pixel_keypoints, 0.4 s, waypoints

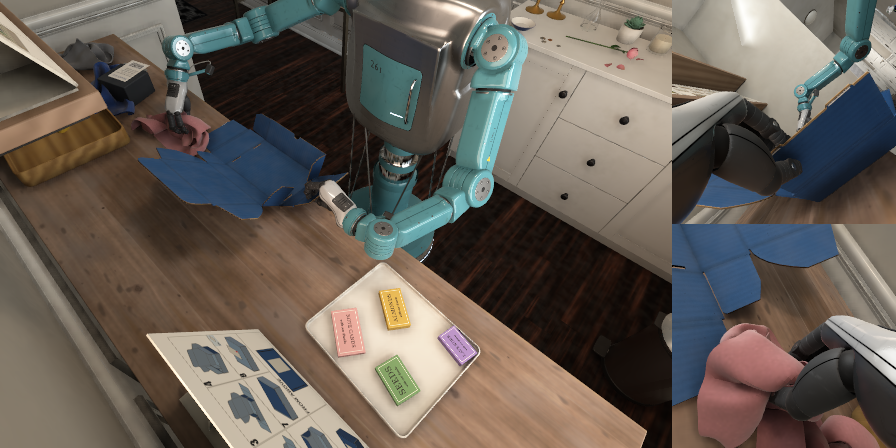R -462 -297 1133, -3 60 80, -22 77 -59, 3, tips 16 39 122, 20 58 125, 3 57 125. L -54 -68 915, -58 -4 81, 45 82 36, 0, tips 17 -41 122, 22 -52 125, 4 -53 123. Base. Camera 1575, 3 -60 -80

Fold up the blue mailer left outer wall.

R341314483354363482352367487t501511497i501491497m501494498 L526475474496480477493470477t502477489i497519490m501505497 B500500500
